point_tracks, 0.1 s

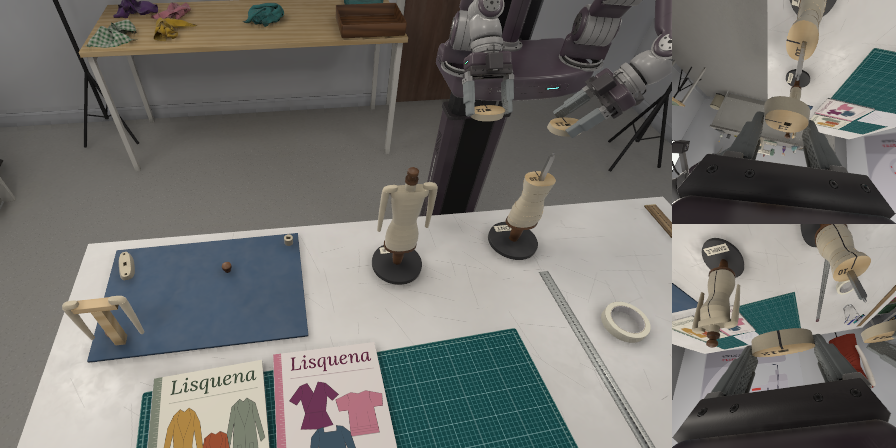R 353 -265 1003, 6 99 8, 99 -7 8, 79. L 525 -233 987, -68 52 52, 12 77 -62, 55. Base. Camera 975, 1 -68 -73
0: (486.1, 54.8, 0.993)
1: (467.2, 109.1, 0.999)
2: (508.4, 107.1, 1.007)
10: (619.9, 84.6, 0.925)
11: (573.6, 131.2, 0.964)
12: (558.8, 110.6, 1.010)
base: (0.000, 0.000, 0.000)

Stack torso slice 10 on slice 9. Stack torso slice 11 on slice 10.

0: (485.8, 55.2, 0.993)
1: (468.0, 109.5, 0.999)
2: (507.2, 107.5, 1.006)
10: (613.5, 95.9, 0.943)
11: (567.9, 140.6, 0.983)
12: (554.4, 121.1, 1.027)
